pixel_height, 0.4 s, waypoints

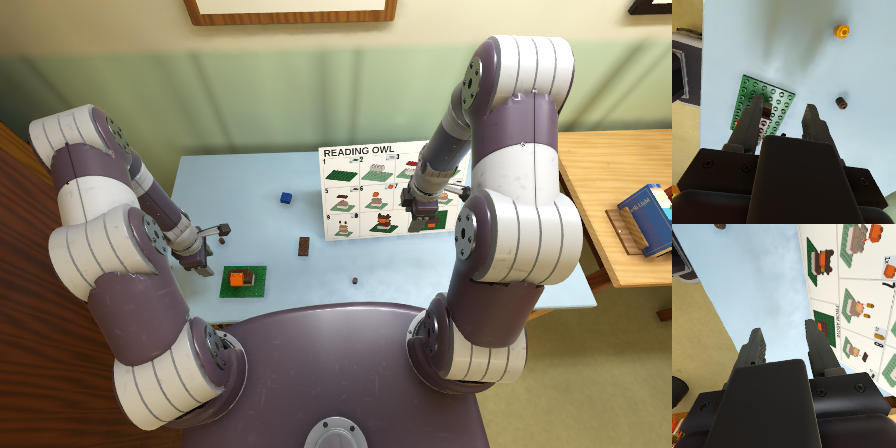R 195 707 402, 0 100 0, -1 0 100, 49. L -350 820 326, 0 100 0, -21 0 98, 49. Base. Camera 921, 0 88 48, 100 0 0

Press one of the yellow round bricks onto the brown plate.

R412217214500500500500 L198258092500555500500
